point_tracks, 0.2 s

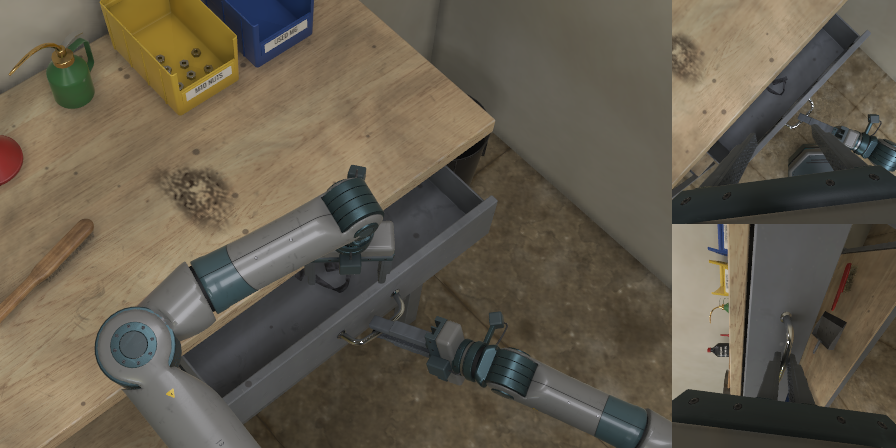R 77 185 1796, -82 -24 51, 25 66 71, 13. L 17 81 1607, -2 39 92, 100 -2 3, 100. Camera 2427, 2 -52 -86
0: (437.1, 347.0, 1.735)
1: (376.3, 321.0, 1.785)
2: (380.3, 331.7, 1.808)
10: (347.8, 246.2, 1.496)
11: (383.2, 273.0, 1.608)
12: (308.1, 274.8, 1.605)

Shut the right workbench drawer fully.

0: (409.3, 319.6, 1.761)
1: (351.1, 297.4, 1.816)
2: (354.0, 303.9, 1.831)
10: (347.6, 246.6, 1.496)
11: (383.0, 273.3, 1.608)
12: (308.0, 275.1, 1.605)
